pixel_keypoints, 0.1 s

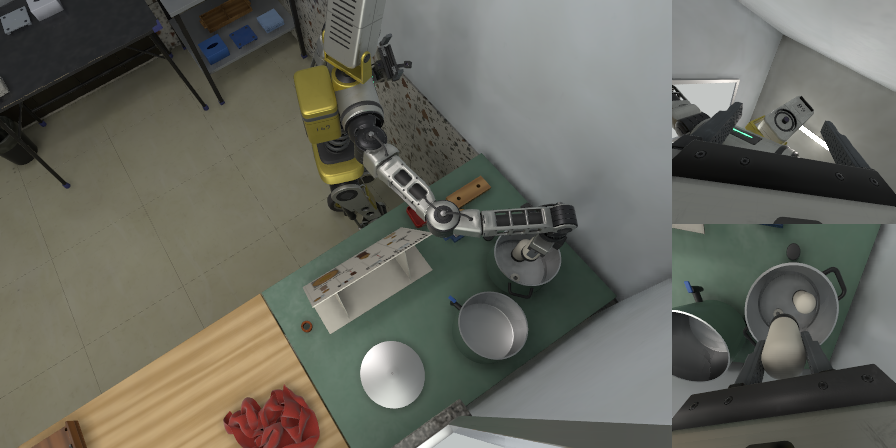R 585 66 1298, 10 38 92, 60 -76 25, 47. L 194 -566 1484, 10 5 -99, -33 -94 -8, 110. Base. Camera 1525, -10 -39 -92

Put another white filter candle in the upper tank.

R711526509692559508700535507 L549262500 B500500500
